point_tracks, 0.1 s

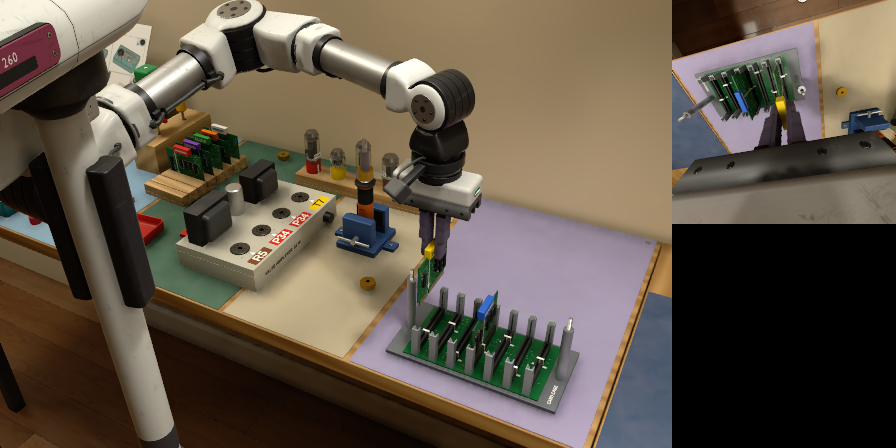R 138 33 991, 4 83 55, -86 -25 44, 9. Base. Camera 751, -4 -83 -55
0: (436.4, 172.3, 0.925)
1: (442.1, 249.1, 0.985)
2: (423.4, 243.7, 0.997)
base: (0.000, 0.000, 0.000)

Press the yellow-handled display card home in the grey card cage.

0: (435.6, 181.0, 0.932)
1: (438.7, 255.8, 0.994)
2: (425.7, 252.0, 1.003)
